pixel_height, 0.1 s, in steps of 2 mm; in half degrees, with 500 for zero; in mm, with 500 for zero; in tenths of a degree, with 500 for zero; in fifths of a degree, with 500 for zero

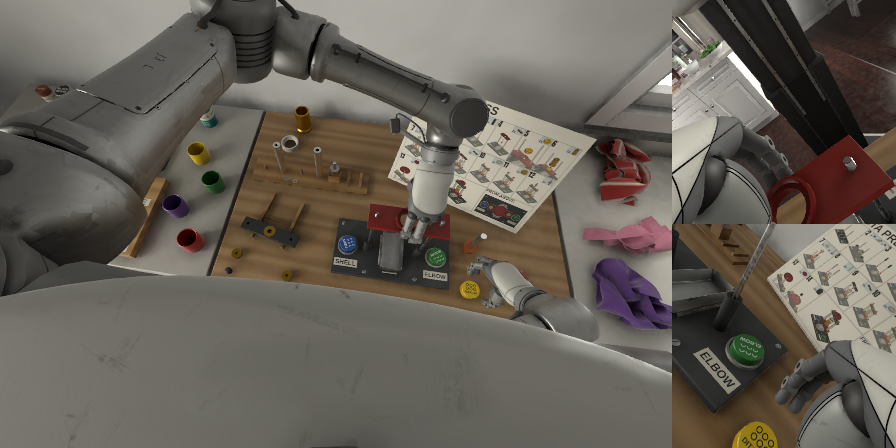R 366 718 145, 0 100 0, -11 0 99, 59, tips 12 13 134, 25 88 136, 7 89 135, -11 44 71. L 158 548 255, 0 100 -1, 15 1 99, 52, tips 13 -17 134, 26 -85 135, 7 -85 136, -11 -47 60. Base. Head 9 66. Camera 1582, 0 91 41, 100 0 0

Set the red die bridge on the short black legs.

R478285432500500500501t500500500i500500500m500500500r500500499 L406223506500500500486t502463490i498518496m500518496r500501500 B500500500
